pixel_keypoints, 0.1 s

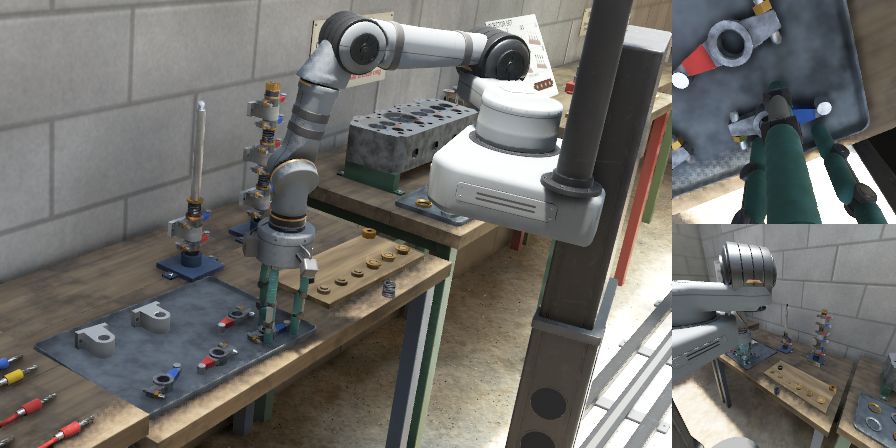R -110 186 1630, -12 92 37, 28 -32 90, 54. Base. Camera 812, 12 -92 -37

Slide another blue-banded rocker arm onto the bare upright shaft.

R445562500434661505443642495
